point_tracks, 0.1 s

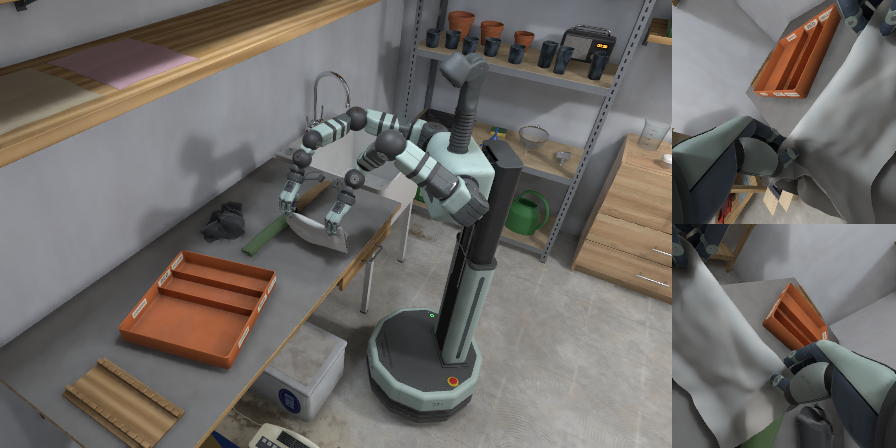R -165 -42 1722, -4 79 61, -49 52 -70, 0, tips 16 39 101, 19 51 106, 2 49 105, -11 43 102. L -11 27 1644, -2 79 61, 63 -47 62, 0, tips 19 -40 102, 17 -51 106, 4 -42 103, -11 -40 102. Base. Camera 2039, 3 -78 -62
0: (289.4, 184.1, 1.648)
1: (291.7, 210.2, 1.729)
2: (288.7, 213.0, 1.715)
3: (0.016, 0.039, 0.101)
4: (0.019, 0.051, 0.106)
5: (0.002, 0.049, 0.105)
6: (-0.011, 0.043, 0.102)
10: (332.5, 202.8, 1.571)
11: (333.7, 229.4, 1.650)
12: (330.1, 232.1, 1.638)
13: (0.019, -0.040, 0.102)
14: (0.017, -0.051, 0.106)
15: (0.004, -0.042, 0.103)
16: (-0.011, -0.040, 0.102)
base: (0.000, 0.000, 0.000)

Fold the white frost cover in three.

0: (288.0, 185.7, 1.645)
1: (290.5, 211.7, 1.726)
2: (287.4, 214.4, 1.712)
3: (0.018, 0.062, 0.086)
4: (0.016, 0.027, 0.095)
5: (0.004, 0.039, 0.100)
6: (-0.011, 0.044, 0.102)
10: (331.2, 204.3, 1.567)
11: (332.7, 230.8, 1.647)
12: (329.1, 233.5, 1.635)
13: (0.018, -0.066, 0.085)
14: (0.016, -0.025, 0.094)
15: (0.004, -0.036, 0.100)
16: (-0.011, -0.041, 0.102)
base: (0.024, 0.034, 0.002)
